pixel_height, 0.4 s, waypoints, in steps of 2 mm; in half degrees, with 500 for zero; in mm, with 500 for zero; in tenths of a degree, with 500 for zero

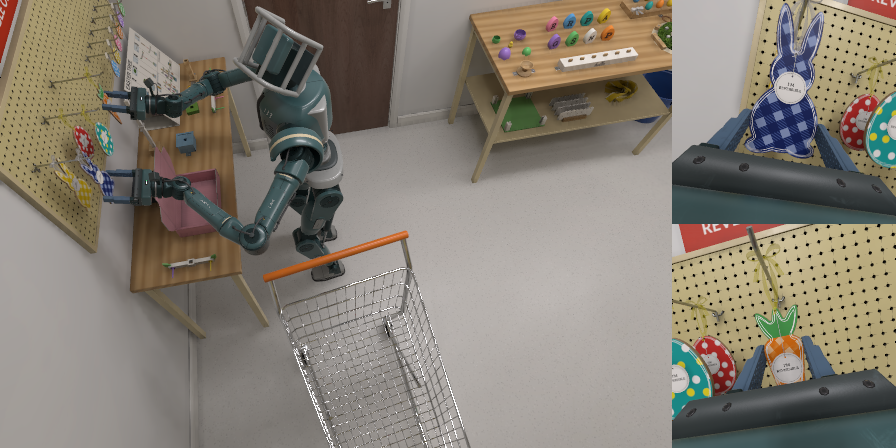R -810 1061 1084, -93 -34 -16, -17 -1 99, 49. L -741 1101 766, -93 -33 -16, -17 1 99, 87. Base. Camera 2412, -4 87 49, 100 4 0

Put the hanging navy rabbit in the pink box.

R136091682502498497494 L141176663498504498494
